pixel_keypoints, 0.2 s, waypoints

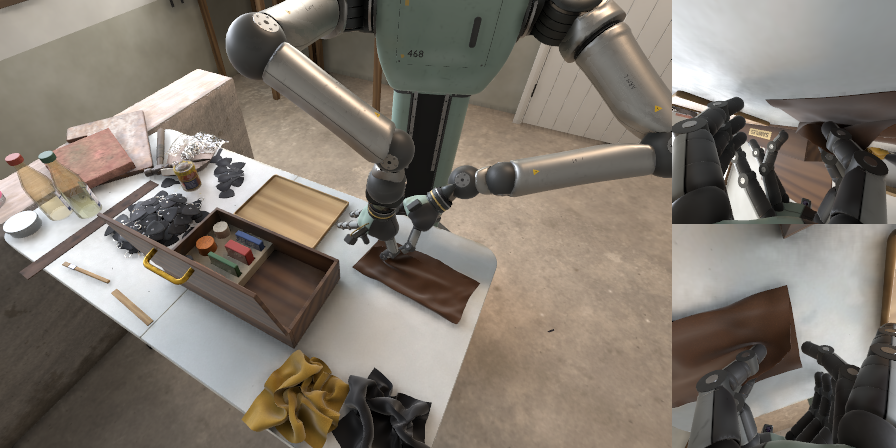R 95 56 876, 0 57 82, -68 -60 41, 40, tips 0 -30 145, 23 101 131, 0 28 146, -23 102 129. L 124 33 909, -73 55 40, 30 79 -53, 90, tips 0 54 145, 23 -53 147, 0 -53 147, -23 -53 147. Base. Camera 729, -4 -67 -74

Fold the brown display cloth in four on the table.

R542488500547544498527518501t500500500i500501499m500500500r500500500 L586478500557547498539490502t500500500i500500500m500500500r500500500 B500500500
